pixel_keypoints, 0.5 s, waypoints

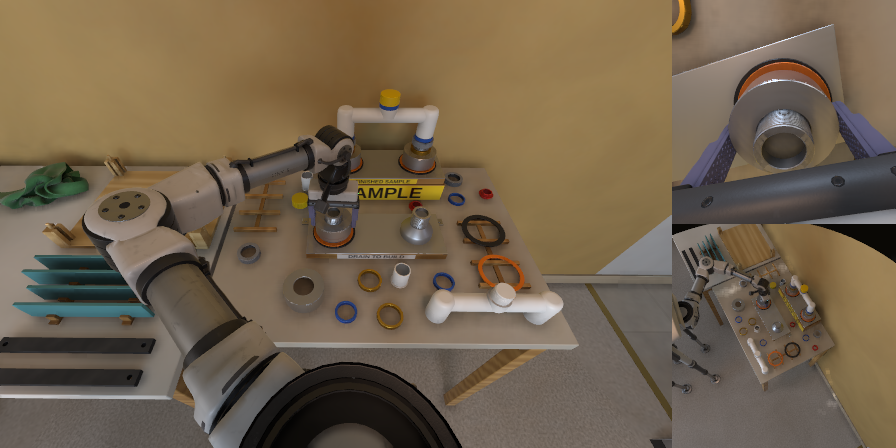R -6 -8 742, 0 66 75, -100 -5 4, 92. Base. Camera 1420, 0 -66 -75

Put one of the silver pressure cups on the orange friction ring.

R497446510520500509473495510 B500500500
